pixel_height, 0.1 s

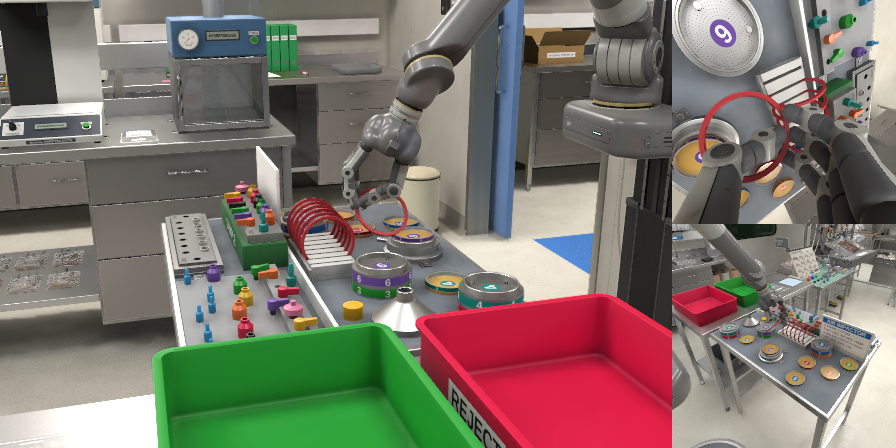R 45 394 1423, -44 89 10, -89 -45 10, 0, tips 0 -9 174, 30 7 176, 0 14 179, -30 4 176. Base. Camera 539, 0 30 95, 100 1 0

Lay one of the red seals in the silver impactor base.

R367197140487498497499t500506497i500500500m500491497r500500500
